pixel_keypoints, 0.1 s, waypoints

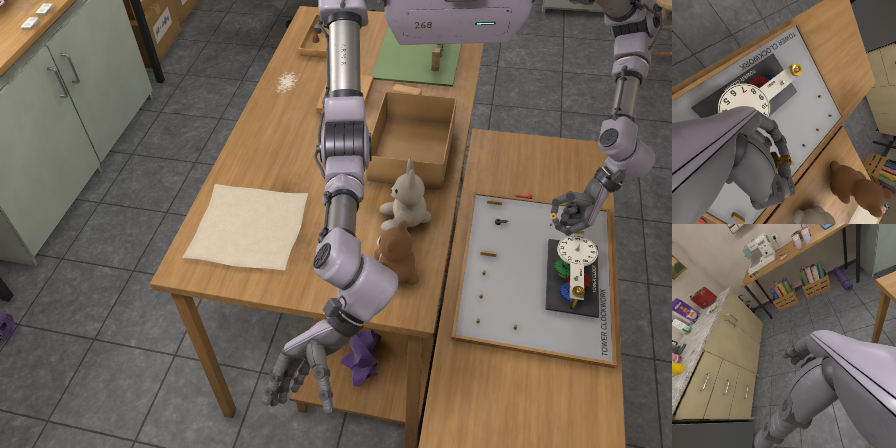R -59 286 1031, -10 97 -21, -81 4 58, 96, tips 15 -12 123, 26 105 124, 5 106 125, -16 106 122, -40 102 103. L 506 -16 1515, -95 17 26, -26 -91 -33, 1, tips 15 -34 108, 22 -55 109, 5 -45 63, -12 -43 56, -28 -40 51. Base. Camera 1305, -6 -67 -74

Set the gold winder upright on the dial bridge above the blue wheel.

R471651499t500500500 L770482495718492483718499484t502494498i500506497m500500500r500502501l500500500 B500500500
